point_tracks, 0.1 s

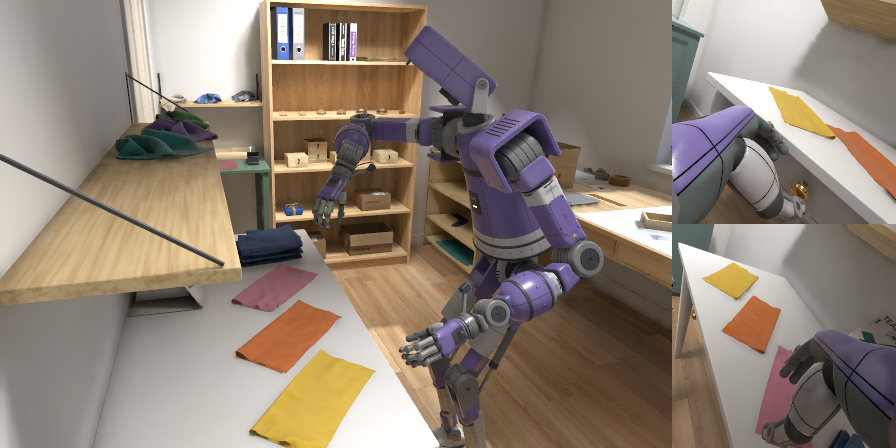R -9 -6 1446, -3 95 30, -56 23 -80, 58, tips 15 10 124, 21 83 125, 4 83 125, -13 84 122. L 175 292 1156, -87 33 37, 32 -21 92, 55, tips 15 -11 124, 21 -81 125, 4 -82 125, -13 -82 121. Base. Camera 1460, 2 -94 -33
0: (333.3, 182.2, 1.410)
1: (339.0, 218.1, 1.477)
2: (324.6, 224.1, 1.415)
3: (0.015, 0.010, 0.124)
4: (0.021, 0.083, 0.125)
5: (0.004, 0.083, 0.125)
6: (-0.013, 0.084, 0.122)
10: (455.0, 331.8, 1.111)
11: (410.0, 337.2, 1.191)
12: (404.4, 351.1, 1.121)
13: (0.015, -0.011, 0.124)
14: (0.021, -0.081, 0.125)
15: (0.004, -0.082, 0.125)
16: (-0.013, -0.082, 0.121)
base: (0.000, 0.000, 0.000)

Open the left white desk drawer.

0: (330.8, 181.6, 1.408)
1: (336.1, 216.8, 1.480)
2: (323.7, 223.8, 1.415)
10: (459.1, 345.7, 1.118)
11: (410.9, 348.1, 1.189)
12: (409.2, 365.6, 1.119)
14: (0.021, -0.082, 0.125)
